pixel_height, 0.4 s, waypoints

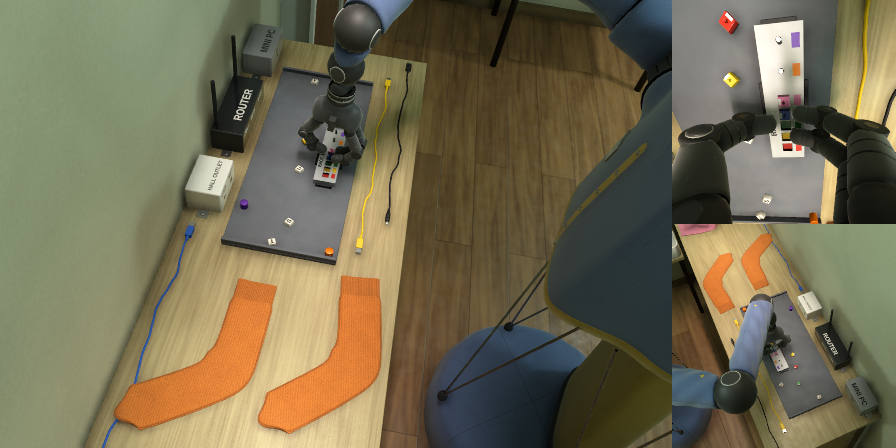R 71 1058 1037, -5 100 2, 95 6 -30, 17, tips 0 -21 159, 15 19 160, -15 18 160. Camera 1098, 6 79 62, 100 -8 0

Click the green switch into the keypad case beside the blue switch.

R329133056499553526501t500500500i500500500m500500500
